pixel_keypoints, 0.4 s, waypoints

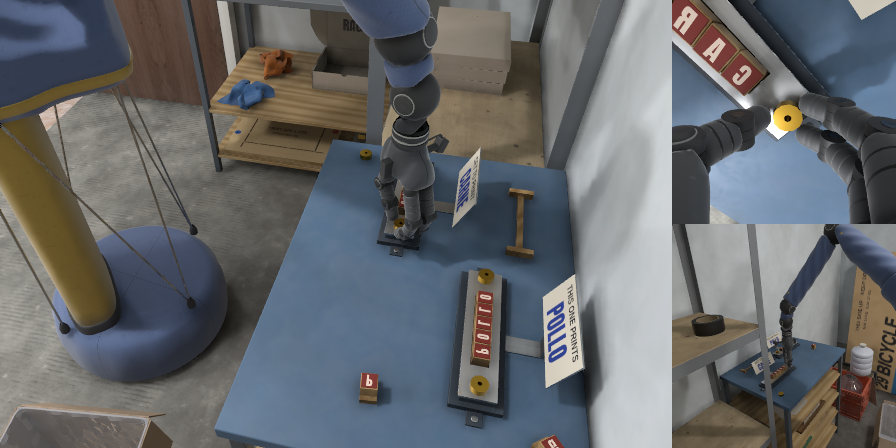R 118 -9 1024, 0 71 70, 50 61 -61, 23, tips 0 -23 176, 15 22 178, -15 22 178. Base. Camera 761, -1 -71 -70

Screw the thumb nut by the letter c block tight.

R569415501561484496565498504t500513496i500489497m500490497 B500500500
